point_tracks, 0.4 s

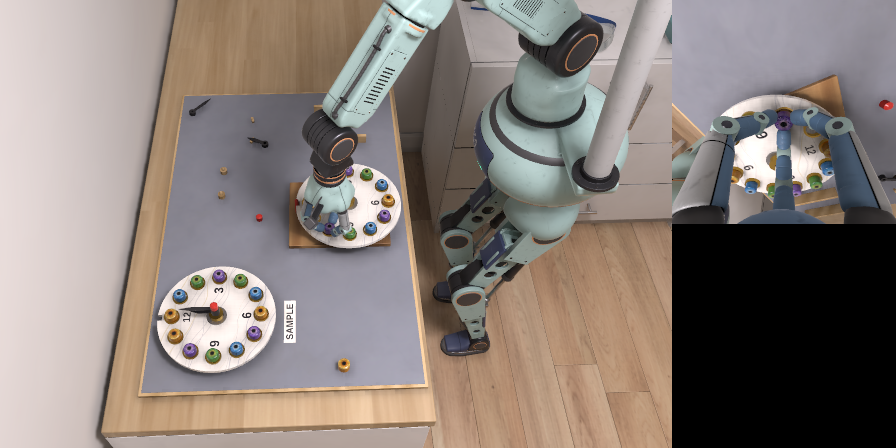R -13 2 1311, -1 60 80, -62 -63 46, 17, tips 0 -17 146, 15 8 146, -14 8 146. Base. Camera 1126, 0 -59 -81
0: (328.7, 185.5, 1.215)
1: (334.2, 230.0, 1.302)
2: (322.8, 218.2, 1.320)
3: (0.000, -0.017, 0.146)
4: (0.015, 0.008, 0.146)
5: (-0.014, 0.008, 0.146)
base: (0.000, 0.000, 0.000)

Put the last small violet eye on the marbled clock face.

0: (328.7, 182.7, 1.206)
1: (336.4, 229.9, 1.290)
2: (320.7, 213.8, 1.314)
3: (0.000, -0.027, 0.146)
4: (0.023, 0.013, 0.146)
5: (-0.022, 0.013, 0.146)
